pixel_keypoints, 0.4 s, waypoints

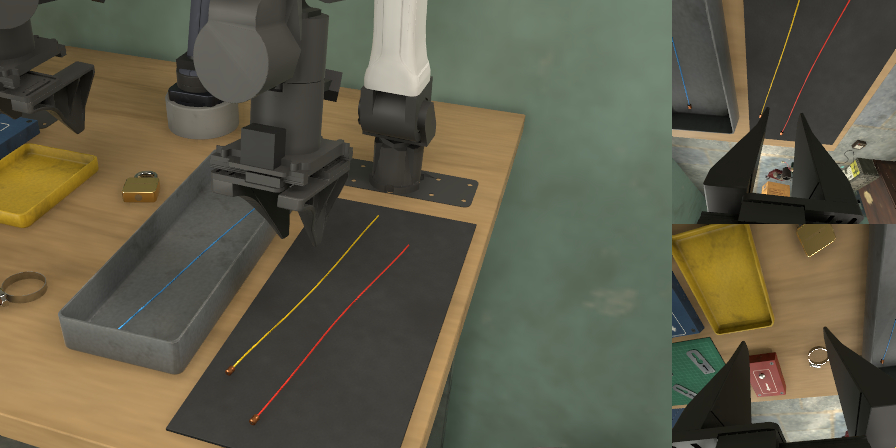R -306 -115 814, -6 82 57, 94 23 -24, 75. L -31 5 692, -7 92 38, 92 21 -32, 29. Camera 1285, 2 -84 -55

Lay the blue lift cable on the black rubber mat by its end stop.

R193170500175323500251350500 L309358546315561513276544513
